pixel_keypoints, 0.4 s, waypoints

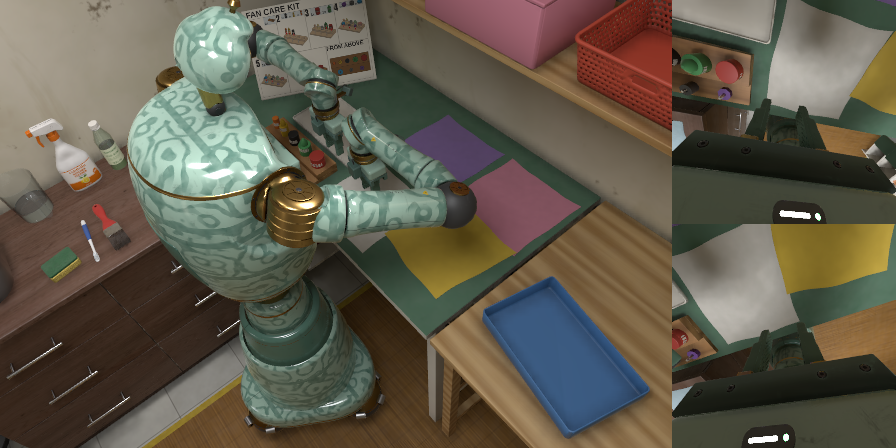R 89 -89 1380, 16 60 78, 48 65 -60, 36. L -4 -213 1493, 15 61 78, 59 58 -57, 36. Base. Camera 1237, -14 -60 -79

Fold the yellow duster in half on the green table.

R528398500528437500539458500 L491333499504391500492376500 B500443499
